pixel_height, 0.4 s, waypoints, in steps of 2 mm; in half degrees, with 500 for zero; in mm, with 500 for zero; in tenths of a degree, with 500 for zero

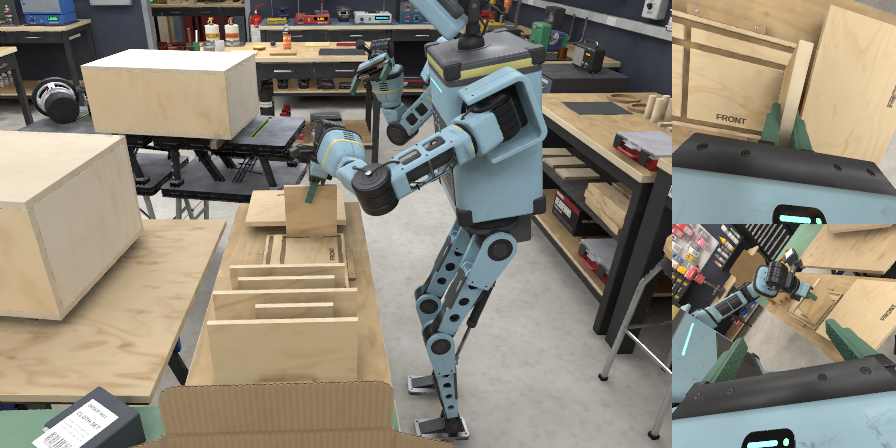R 104 390 1708, -28 38 -88, -78 45 44, 110. L -80 655 1401, -31 95 -1, -4 0 100, 12. Base. Camera 1606, 0 47 88, 100 0 0

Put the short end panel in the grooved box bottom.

R367083608501501500500 L308199470500502500488 B500500500
